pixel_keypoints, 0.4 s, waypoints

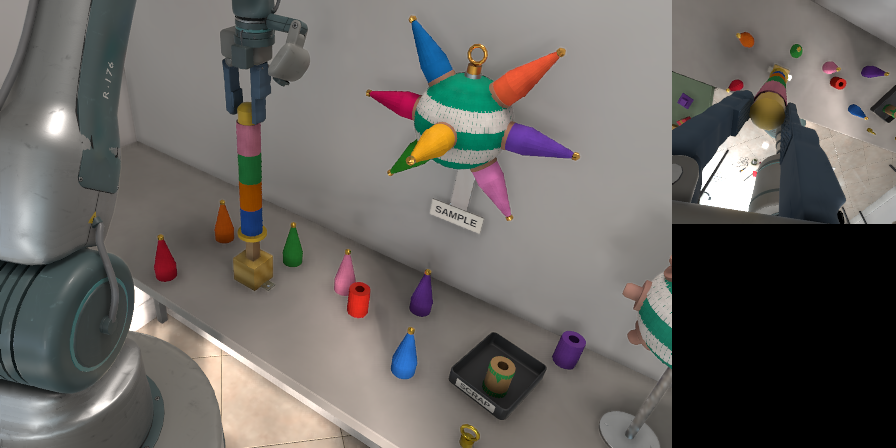R -148 -203 960, -6 82 57, 87 33 -37, 38. Base. Camera 799, 7 -82 -57

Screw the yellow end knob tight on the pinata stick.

R412240491411330500419346484 B500500500
